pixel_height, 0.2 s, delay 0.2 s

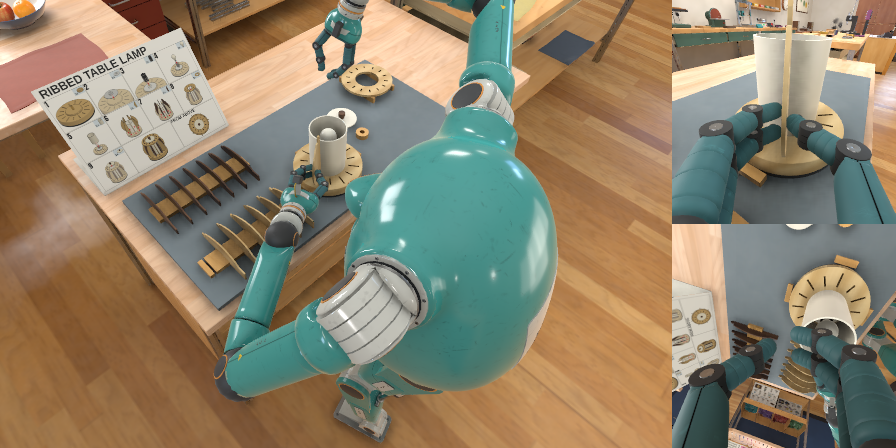R -4 658 952, -32 95 -6, 84 25 -48, 13, tips 0 -16 146, 12 14 147, -12 14 146. L -38 837 763, 26 15 95, 96 1 -27, 2, tips 0 10 146, 12 -9 147, -12 -9 147. Base. Camera 953, 2 81 59, 100 -2 0

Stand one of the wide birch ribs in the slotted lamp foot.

R300073286494544533501t500500499i500500500m500500500 L298184133491498496508t500505500i500494500m500494500
